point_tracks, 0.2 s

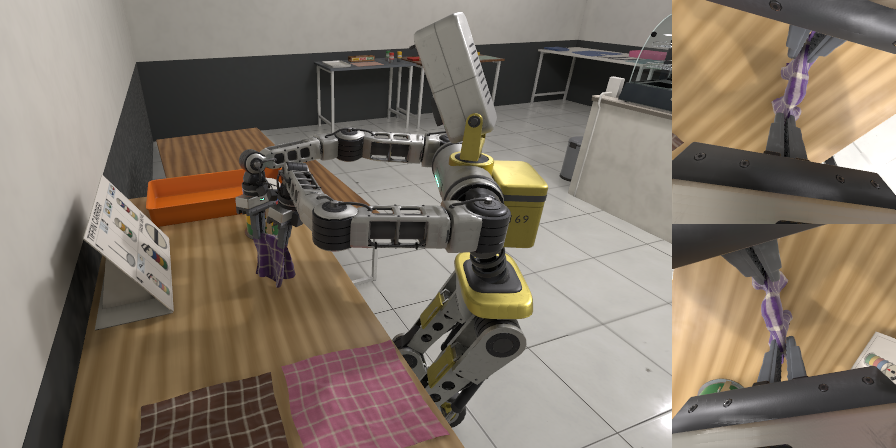R -221 27 1228, 2 94 35, -55 30 -78, 9. L -147 52 1183, -21 85 48, 55 -30 78, 3. Base. Camera 760, 0 -88 -48
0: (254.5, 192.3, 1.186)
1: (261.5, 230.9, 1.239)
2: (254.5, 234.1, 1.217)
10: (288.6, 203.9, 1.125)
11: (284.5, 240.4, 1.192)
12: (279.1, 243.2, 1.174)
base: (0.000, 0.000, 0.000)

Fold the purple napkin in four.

0: (254.5, 192.5, 1.185)
1: (261.1, 231.3, 1.237)
2: (255.0, 234.1, 1.218)
10: (288.5, 204.0, 1.125)
11: (284.5, 240.4, 1.192)
12: (278.7, 243.4, 1.173)
base: (0.000, 0.000, -0.081)
